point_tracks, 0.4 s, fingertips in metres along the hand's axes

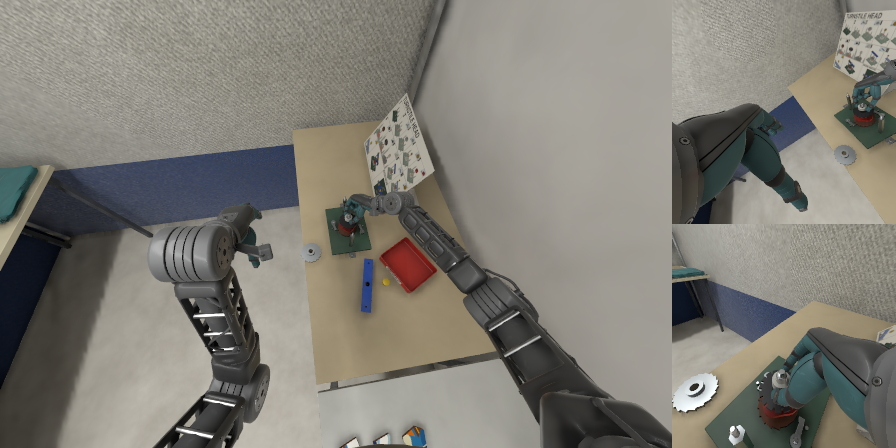R 48 -29 851, -42 60 68, -46 -79 40, 15, tips 15 25 124, 15 65 126, 7 44 74, -10 41 66. L -182 32 510, 0 46 89, 15 88 -45, 96, tips 15 12 123, 21 -106 124, 4 -106 125, -13 -107 122. Base. Head -9 63. Camera 848, 0 -46 -89
0: (363.9, 193.9, 0.769)
1: (349.9, 219.1, 0.844)
2: (345.5, 212.0, 0.858)
3 thumb: (0.015, 0.025, 0.124)
4 index: (0.015, 0.065, 0.126)
5 middle: (0.007, 0.044, 0.074)
6 ring: (-0.010, 0.041, 0.066)
10: (233.6, 210.5, 0.403)
11: (254.6, 261.6, 0.484)
12: (255.1, 215.1, 0.536)
13 thumb: (0.015, 0.012, 0.123)
14 index: (0.021, -0.106, 0.124)
15 middle: (0.004, -0.106, 0.125)
16 ring: (-0.013, -0.107, 0.122)
base: (0.000, 0.000, 0.000)
head: (-0.150, 1.098)

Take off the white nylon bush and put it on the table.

0: (363.9, 193.9, 0.769)
1: (349.0, 217.5, 0.847)
2: (346.4, 213.4, 0.855)
3 thumb: (0.016, 0.034, 0.123)
4 index: (0.017, 0.054, 0.123)
5 middle: (0.007, 0.044, 0.072)
6 ring: (-0.010, 0.041, 0.064)
10: (233.8, 210.6, 0.403)
11: (254.7, 261.6, 0.484)
12: (255.2, 215.2, 0.536)
head: (-0.150, 1.097)
